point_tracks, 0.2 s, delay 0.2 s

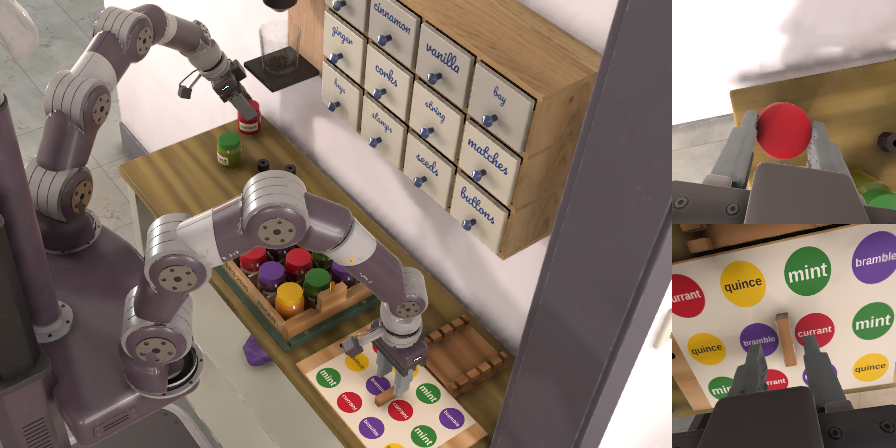R 99 266 1597, -4 71 70, 58 59 -56, 36. L -203 -269 2115, 45 55 70, 25 68 -69, 47. Base. Camera 1357, 4 -72 -70
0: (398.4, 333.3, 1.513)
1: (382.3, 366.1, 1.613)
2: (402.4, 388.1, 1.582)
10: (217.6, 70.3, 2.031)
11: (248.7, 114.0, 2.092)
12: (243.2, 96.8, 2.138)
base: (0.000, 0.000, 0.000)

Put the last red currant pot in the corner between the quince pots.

0: (398.4, 333.6, 1.513)
1: (382.3, 366.3, 1.613)
2: (402.3, 388.4, 1.581)
10: (222.3, 80.5, 1.966)
11: (253.8, 124.0, 2.031)
12: (249.2, 108.6, 2.070)
